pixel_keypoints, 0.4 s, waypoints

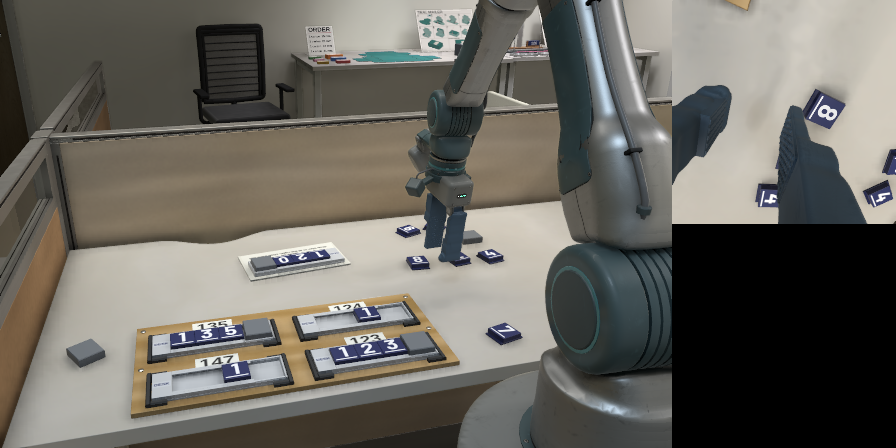R 182 34 1127, -5 87 48, -34 -47 81, 44. Base. Camera 532, 0 -93 -38

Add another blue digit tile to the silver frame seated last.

R624435571622529572605505568 B500500500
